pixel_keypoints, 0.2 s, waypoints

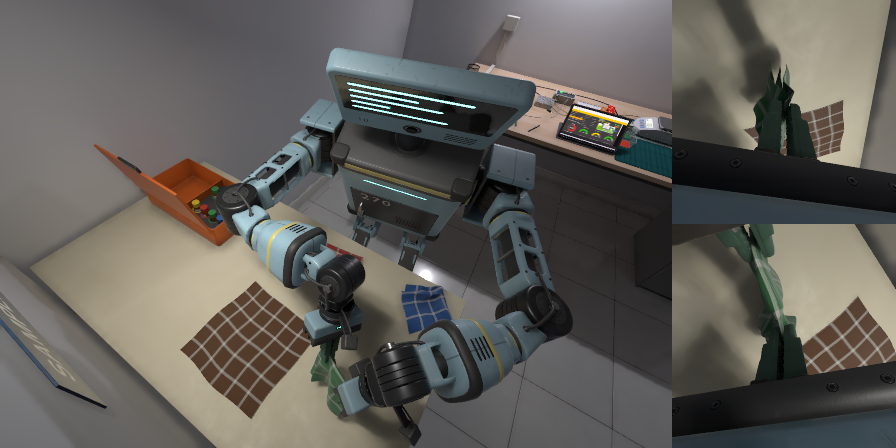R -18 282 660, -13 88 46, -86 13 -49, 3. L 27 343 610, -33 57 75, -86 14 -49, 8. Base. Camera 831, 6 -67 -74

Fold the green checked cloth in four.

R494635502490695497483700500 L538739511506763501514754500
